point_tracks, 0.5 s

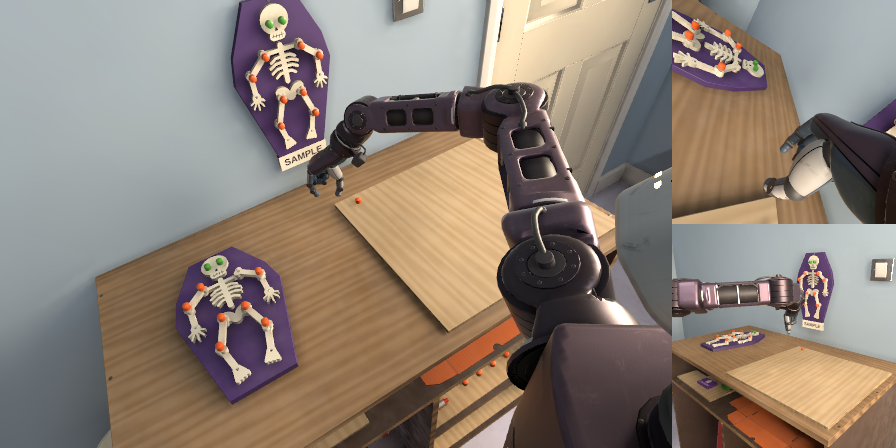R -21 -71 866, 13 71 69, -98 0 18, 22, tips 12 15 105, 13 63 106, 5 37 62, -8 33 56, -17 33 50. Base. Camera 640, -13 -71 -69
0: (317.2, 145.4, 0.782)
1: (335.1, 191.1, 0.862)
2: (316.5, 191.3, 0.869)
3: (0.012, 0.015, 0.105)
4: (0.013, 0.063, 0.106)
5: (0.005, 0.037, 0.062)
6: (-0.008, 0.033, 0.056)
7: (-0.017, 0.033, 0.050)
base: (0.000, 0.000, 0.000)

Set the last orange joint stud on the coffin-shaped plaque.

0: (352.3, 141.1, 0.842)
1: (366.2, 184.2, 0.922)
2: (348.6, 184.6, 0.929)
3: (0.012, 0.015, 0.104)
4: (0.013, 0.063, 0.105)
